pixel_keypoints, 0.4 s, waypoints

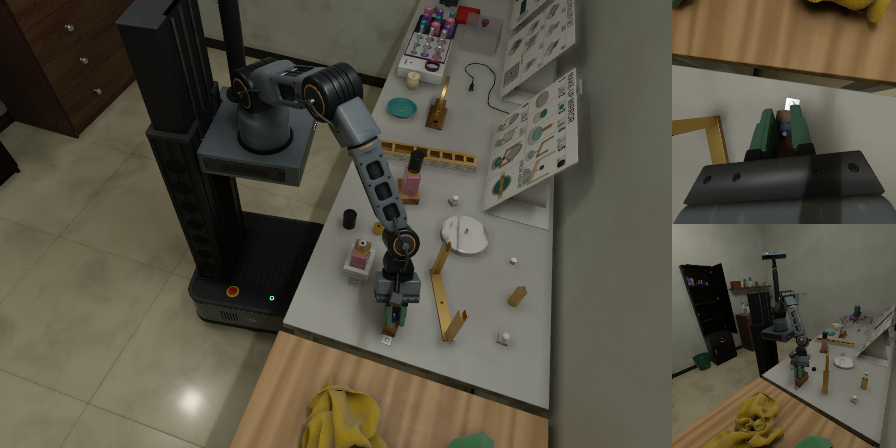R 133 214 1009, -3 96 28, -100 -2 -4, 18. Base. Camera 1777, 5 -60 -80

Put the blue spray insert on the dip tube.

R562550482564625482551625482 B500500500
